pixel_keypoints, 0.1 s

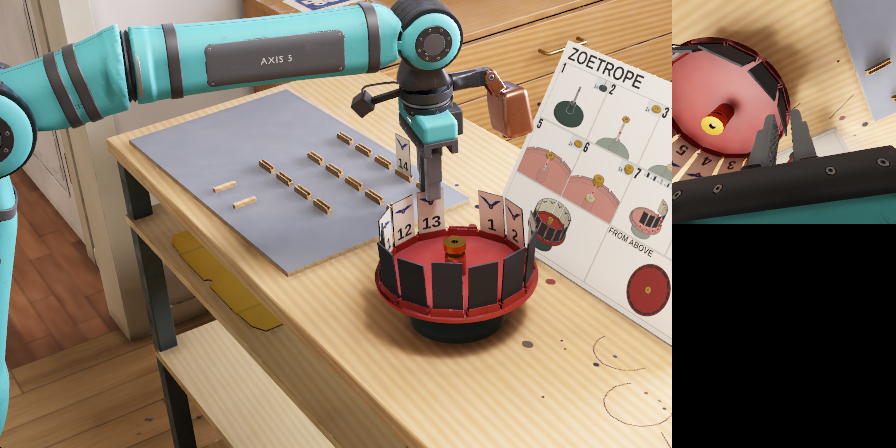R 129 -51 1531, 8 86 50, -25 -47 85, 16. Camera 888, -8 -86 -51

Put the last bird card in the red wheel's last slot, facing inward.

R584268503591398503585380503
